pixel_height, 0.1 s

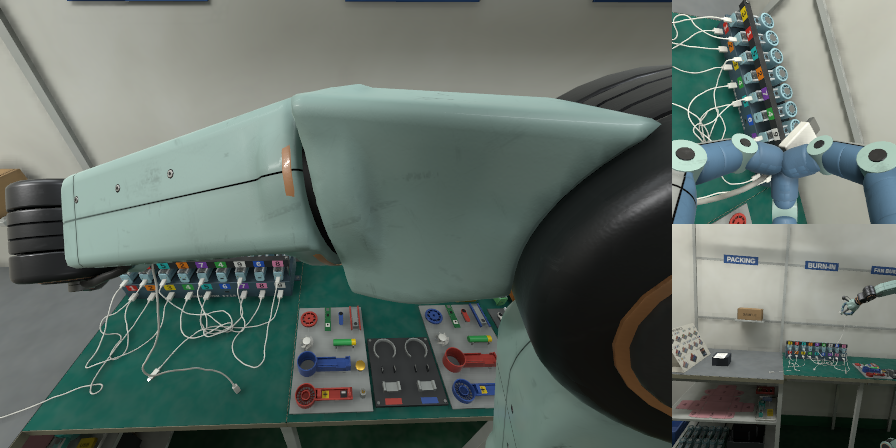R -315 281 340, -42 60 69, 65 -34 69, 0, tips 0 -9 133, 5 3 131, -8 5 133. Base. Camera 731, 0 59 81, 100 0 0

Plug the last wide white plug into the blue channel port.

R147264388498503496500t500505497i495497496m507495495 B500500500
